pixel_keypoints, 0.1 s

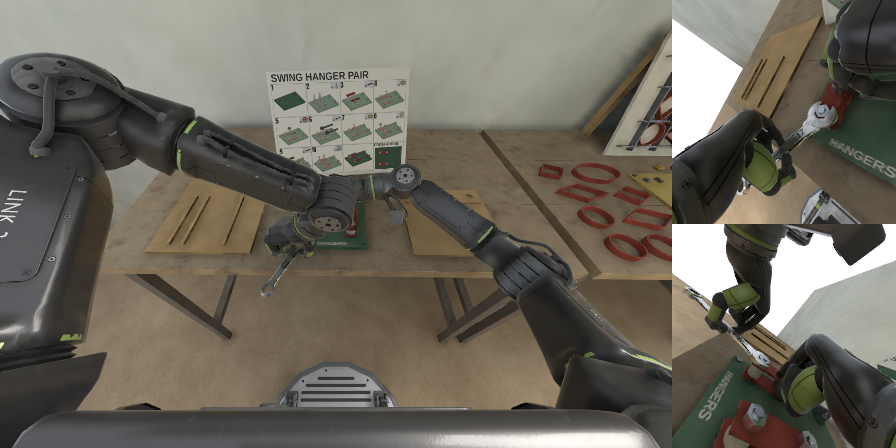R -46 -31 575, -62 49 61, -79 -40 -47, 0, tips 21 44 80, 17 51 125, 6 44 75, -10 40 66, -22 38 60. L -93 67 509, -3 73 68, 86 37 -35, 4, tips 19 -33 107, 18 -59 108, 7 -45 62, -10 -43 56, -22 -42 51. Base. Head 0 50. Camera 463, 0 -64 -77

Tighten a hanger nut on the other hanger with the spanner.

R511444514485487513478482514t500500500i500500499m500500500r500500500l500500500 L452481505461544503455539499t502476485i505522485m500501501r500500500l500500500 B500500500
